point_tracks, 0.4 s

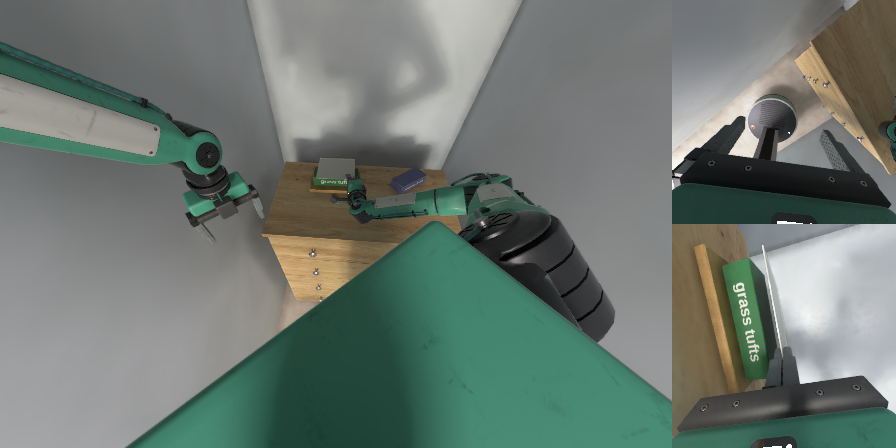R 52 -194 933, -19 -72 67, 0 -68 -73, 0. L -233 2 525, 0 59 81, 80 -49 36, 110. Camera 744, 0 -59 -81
0: (354.6, 194.7, 0.852)
1: (347.3, 178.5, 0.940)
2: (347.5, 174.4, 0.925)
10: (213.1, 187.0, 0.428)
11: (261.0, 210.8, 0.548)
12: (207.9, 238.0, 0.502)

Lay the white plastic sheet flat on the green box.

0: (354.6, 197.1, 0.862)
1: (347.4, 180.8, 0.950)
2: (347.6, 176.9, 0.936)
10: (213.2, 187.1, 0.428)
11: (261.0, 210.8, 0.548)
12: (208.0, 237.9, 0.502)
